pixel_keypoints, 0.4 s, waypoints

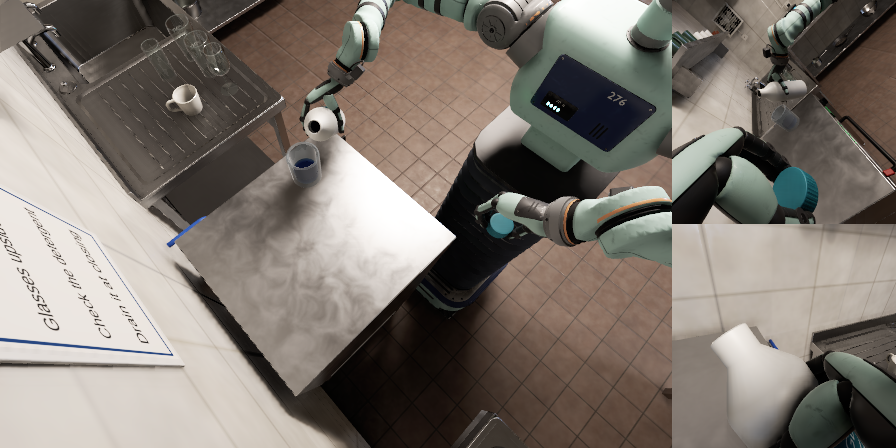R -35 -220 817, 7 89 45, -99 0 15, 62, tips 13 -7 103, 17 69 105, 3 66 107. L 270 0 587, 0 36 93, 80 56 -22, 31, tips 11 -12 104, 17 -56 106, 3 -54 105. Camera 1891, -4 -39 -92

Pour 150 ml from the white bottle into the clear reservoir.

R468275539484354558457351551t498508501i501476495m501486496 L696451501668507503649491498t503470492i499521492m500510496
